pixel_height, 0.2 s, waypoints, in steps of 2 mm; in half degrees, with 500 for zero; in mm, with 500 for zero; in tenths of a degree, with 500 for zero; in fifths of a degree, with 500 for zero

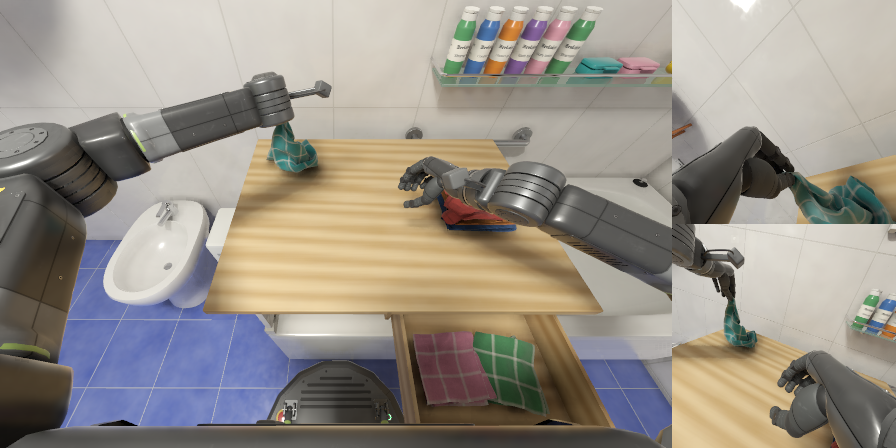R 153 387 375, -45 87 19, -7 -24 97, 28, tips 15 26 124, 21 68 125, 4 69 125, -13 69 122, -27 71 110. L -147 322 608, -10 86 51, 29 51 -81, 0, tips 15 -39 125, 21 -51 126, 4 -47 125, -13 -47 122, -28 -49 110. Base. Head 0 50. Camera 1365, 0 80 61, 100 0 0

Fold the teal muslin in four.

R406193489t500500500i500500500m500500500r500500500l500500500 L277100535498506502500t502485495i499510496m500504498r500500500l500500500 B500500500
